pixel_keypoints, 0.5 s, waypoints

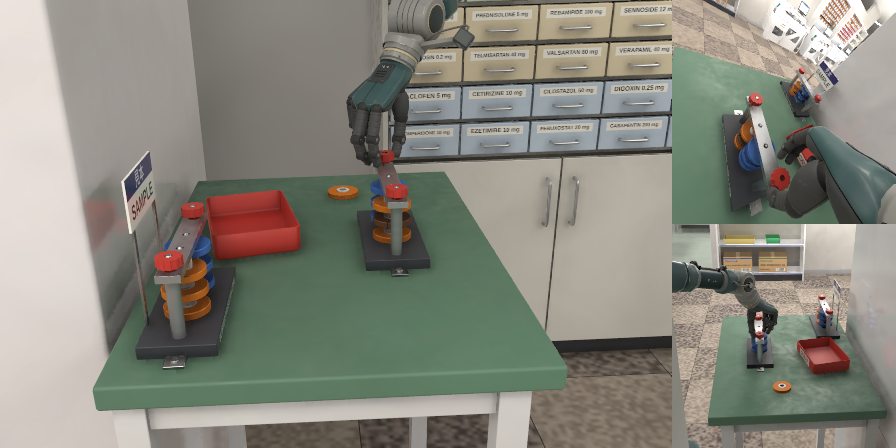R 75 -111 1043, 4 93 37, -68 30 -68, 41, tips 16 18 124, 24 74 125, 6 75 125, -10 40 66, -22 39 59. Camera 406, -3 -93 -37

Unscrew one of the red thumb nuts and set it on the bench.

R546276504557386502536397506t498504500i500496500m500496500r500500500l501499500
